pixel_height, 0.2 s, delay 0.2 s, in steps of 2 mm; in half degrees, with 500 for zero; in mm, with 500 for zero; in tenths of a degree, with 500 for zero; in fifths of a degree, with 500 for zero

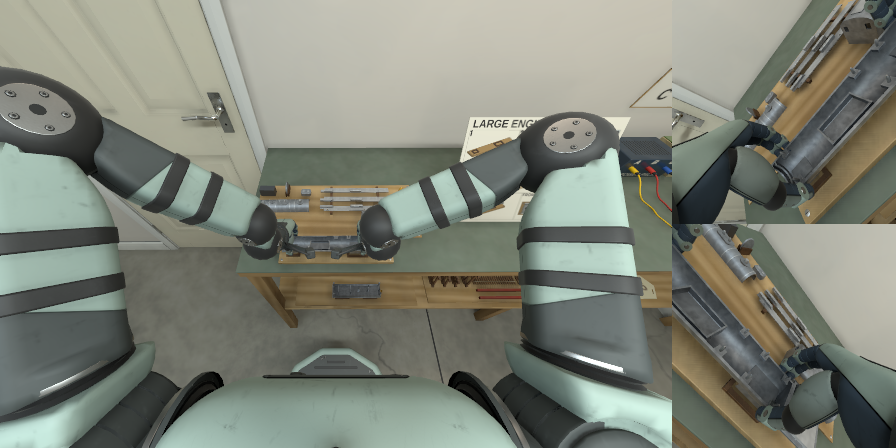R 73 541 310, 1 100 0, 1 0 100, 40, tips 13 13 104, 20 65 105, 5 66 105, -8 36 47. L -122 541 311, 1 100 0, 0 0 -100, 40, tips 13 -11 105, 20 -63 105, 6 -63 105, -8 -36 47. Base. Head 0 55. Camera 1453, 0 82 57, 100 0 0

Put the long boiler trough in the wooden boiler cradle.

R361242455500500500485t502526493i499487498m500487496r500500500 L290242454500500500485t501474494i499513497m499513496r500500500 B500500500
